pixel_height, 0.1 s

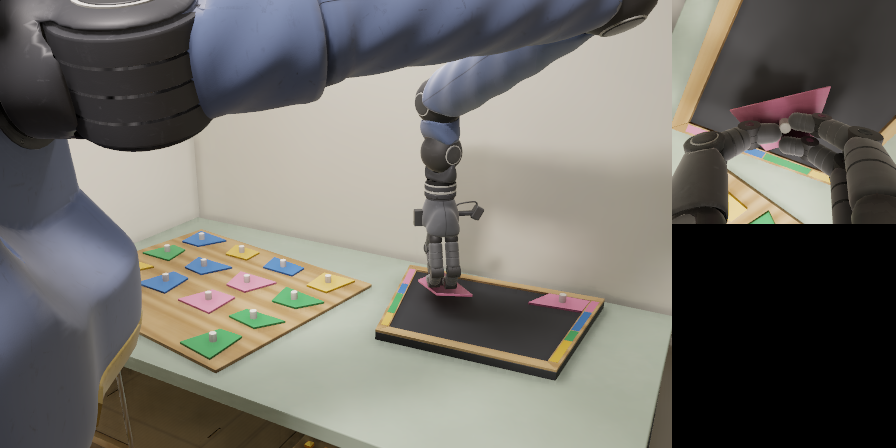R 200 543 1196, 2 100 -1, 6 -1 -100, 1, tips 0 -14 159, 15 14 161, -15 5 158. Base. Camera 600, 0 33 94, 100 0 0

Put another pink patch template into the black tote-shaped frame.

R466279058499466498499t500506497i500493496m500501500 B500500500
